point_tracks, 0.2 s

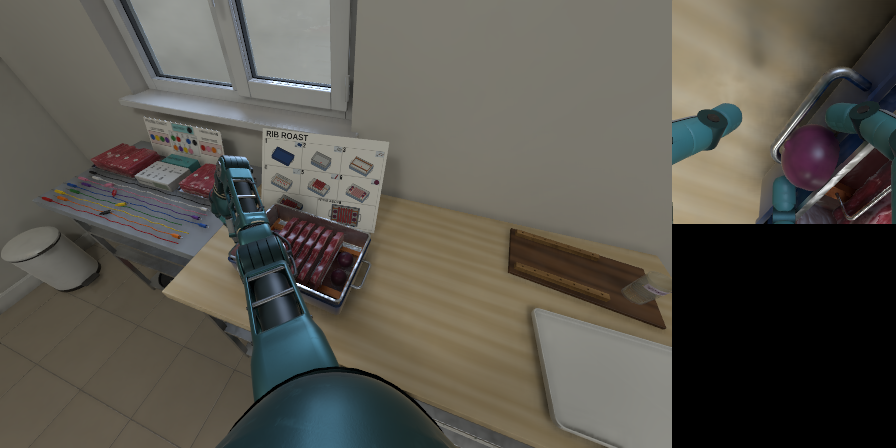R -299 19 767, 6 71 70, 93 22 -30, 67, tips 0 -42 153, 36 21 153, -36 21 153. Base. Head 0 47. Camera 639, 0 -68 -73
0: (226.4, 199.3, 0.683)
1: (229.5, 225.8, 0.780)
2: (251.9, 232.1, 0.754)
3: (0.000, -0.042, 0.153)
4: (0.036, 0.021, 0.153)
5: (-0.036, 0.021, 0.153)
base: (0.000, 0.000, 0.000)
head: (-0.001, 0.821)

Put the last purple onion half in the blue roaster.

0: (226.5, 199.5, 0.683)
1: (230.3, 226.2, 0.779)
2: (251.0, 232.0, 0.755)
3: (0.000, -0.036, 0.153)
4: (0.031, 0.018, 0.153)
5: (-0.031, 0.018, 0.153)
